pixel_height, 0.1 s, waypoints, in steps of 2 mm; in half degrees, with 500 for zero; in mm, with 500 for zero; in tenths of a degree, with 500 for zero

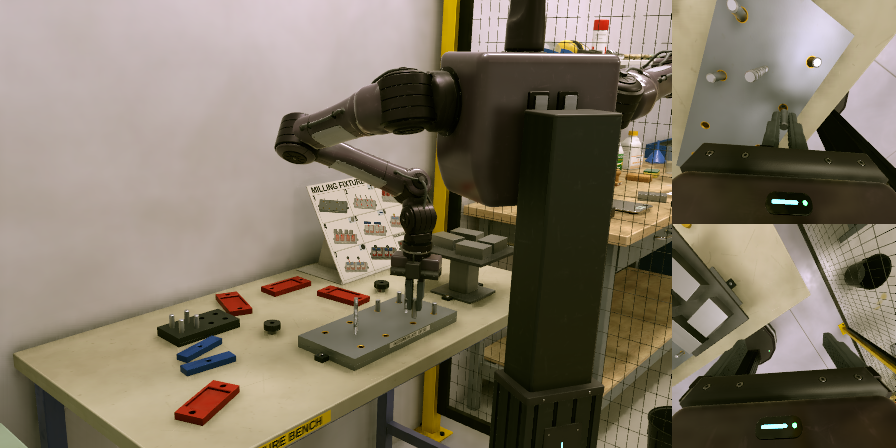R 593 389 1809, 0 100 0, 95 0 31, 110. L 192 575 1499, 0 100 0, 95 0 -31, 10. Base. Camera 1500, 0 25 97, 100 -1 0

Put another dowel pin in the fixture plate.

R552199556500499500500 L413303463499500501490 B500500500
